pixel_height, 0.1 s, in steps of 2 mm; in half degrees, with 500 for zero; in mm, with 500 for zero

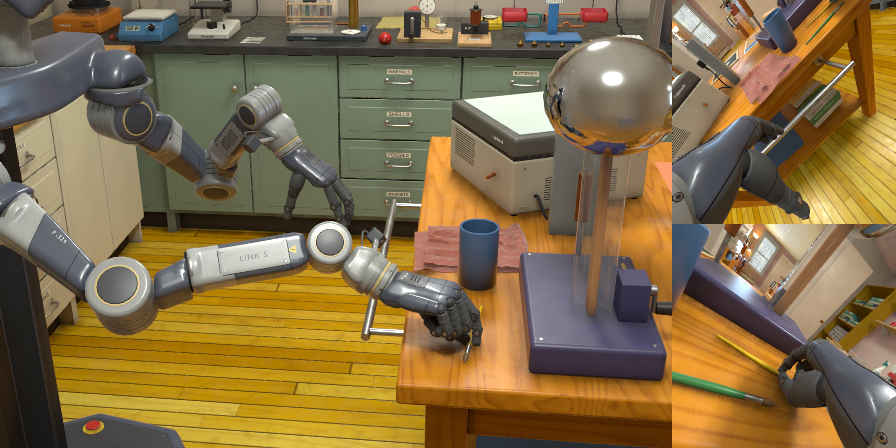R 166 681 1112, 42 90 -15, 85 -44 -30, 0, tips 20 58 116, 21 72 126, 5 33 87, -9 35 63, -20 35 59. L -53 667 1556, 0 100 0, -94 0 34, 96, tips 15 12 123, 21 -106 124, 4 -106 125, -13 -107 122, -28 -104 102. Camera 1463, -1 40 92, 100 2 0

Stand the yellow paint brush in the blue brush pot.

R457343391500500500501t494501500i501495499m500500500r500500500l501500500 L314217398500500500500
